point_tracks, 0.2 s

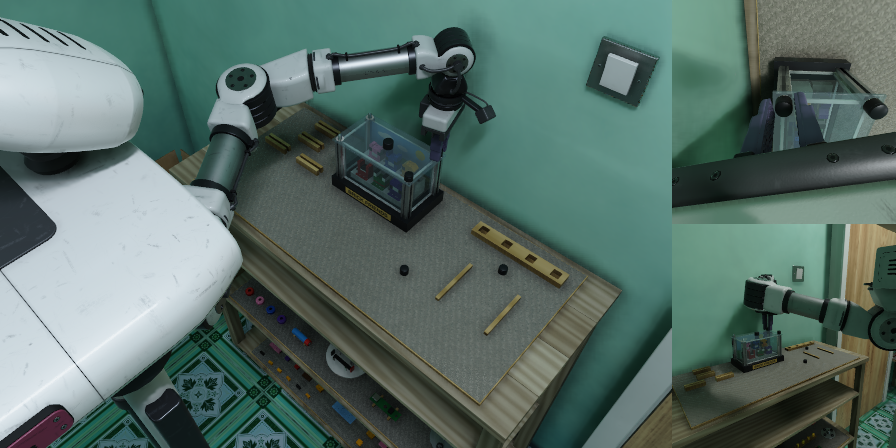R 206 -148 1172, 2 65 76, -48 67 -57, 23. Base. Camera 946, -4 -66 -75
0: (445.0, 100.3, 1.081)
1: (441.7, 142.6, 1.184)
2: (433.6, 155.4, 1.159)
base: (0.000, 0.000, 0.000)

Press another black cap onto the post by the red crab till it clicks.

0: (445.5, 96.3, 1.074)
1: (443.0, 137.9, 1.180)
2: (433.1, 153.4, 1.150)
